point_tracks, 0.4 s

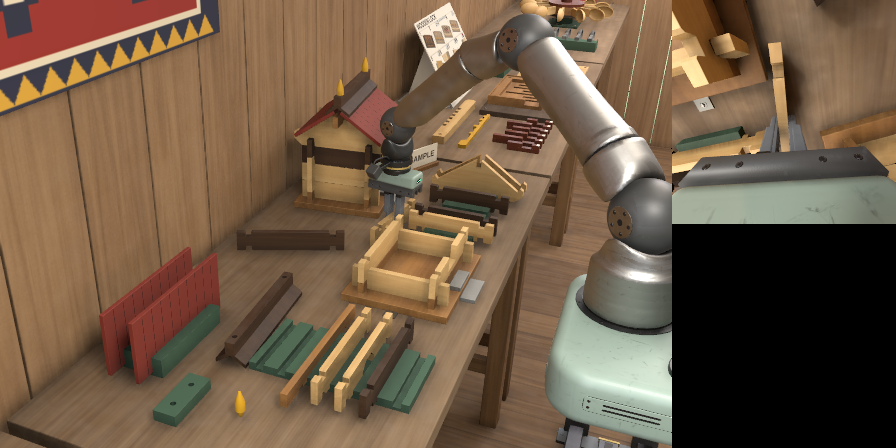R 130 -11 1729, -1 89 45, -84 -25 48, 11. Base. Camera 787, 1 -90 -45
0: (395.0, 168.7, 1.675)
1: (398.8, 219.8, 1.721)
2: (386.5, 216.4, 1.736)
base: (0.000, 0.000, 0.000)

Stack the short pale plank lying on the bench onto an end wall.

0: (396.1, 147.1, 1.652)
1: (397.7, 198.9, 1.701)
2: (389.6, 196.7, 1.711)
